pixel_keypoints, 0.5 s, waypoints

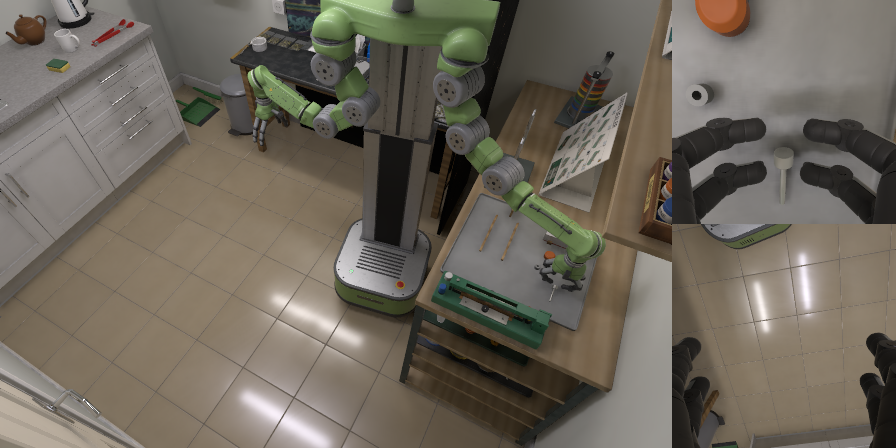R -271 -384 1835, 4 62 79, -61 64 -47, 126, tips 18 -74 147, 18 74 147, -18 74 147, -18 -74 147. L 746 191 1484, 9 54 84, 86 38 -34, 25, tips 19 21 131, 18 -21 131, -18 -21 131, -18 21 131. Base. Camera 1341, -4 -62 -79

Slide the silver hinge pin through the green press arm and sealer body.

R430326500446347500422375500r500500500 L729564511723590511712584509t500500500i500500500m500500500r500500500 B500500500
